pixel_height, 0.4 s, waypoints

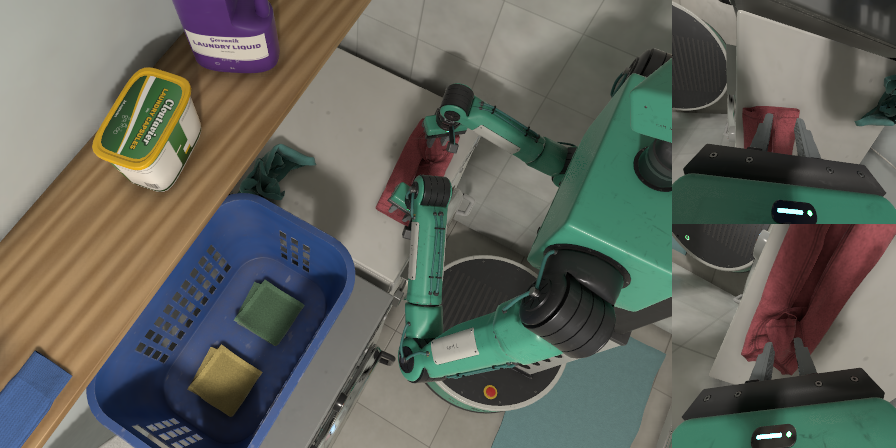R 262 1323 766, -7 100 5, -98 -6 -19, 30. L 143 1285 533, -25 96 15, -83 -29 48, 32. Base. Camera 1403, -2 93 36, 100 2 0

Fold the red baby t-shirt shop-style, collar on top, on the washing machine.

R435140082501503501500 L399212118 B500500500
